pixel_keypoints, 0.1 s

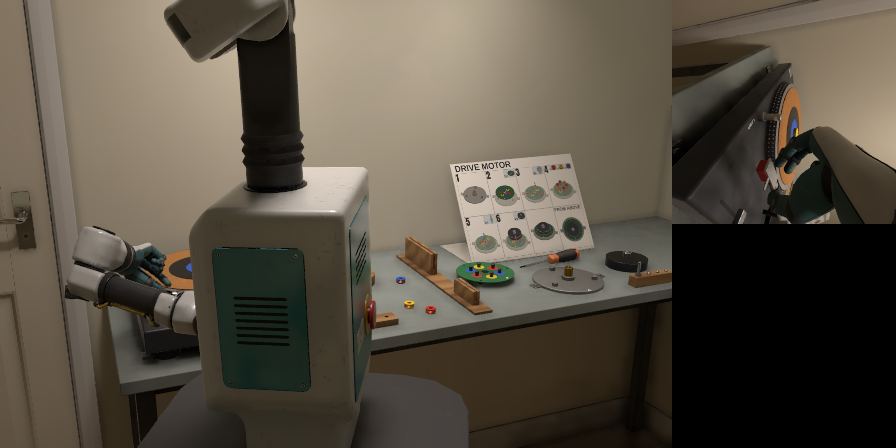R -362 137 1534, 66 58 48, -36 -31 88, 29, tips 15 25 124, 24 68 126, 6 69 125, -10 40 65, -22 39 59. Base. Camera 716, -1 -96 -29

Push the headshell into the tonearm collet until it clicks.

R277542495326594497323582493t500500500m500500500r500500501l500499500 B500500500
